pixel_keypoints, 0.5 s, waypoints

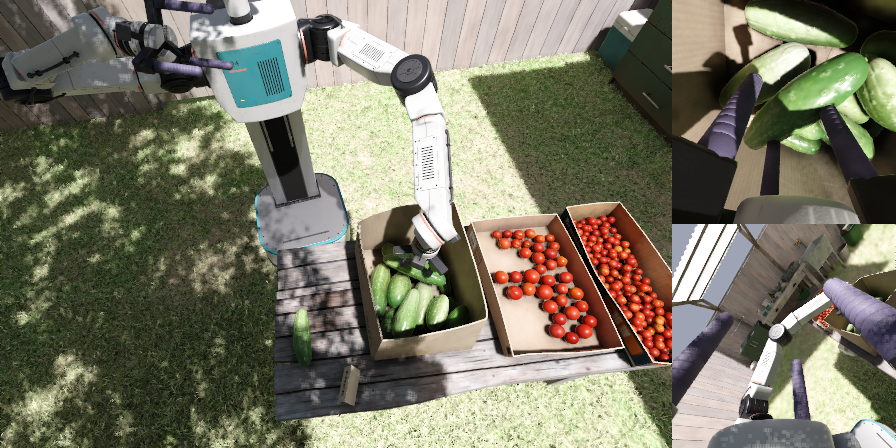R -242 -338 646, 97 19 -14, -24 85 -47, 116. L 236 118 968, 6 46 88, 55 73 -42, 71. Camera 998, -9 -55 -83

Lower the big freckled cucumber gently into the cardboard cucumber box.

R321228500 L586536509588577510570544506
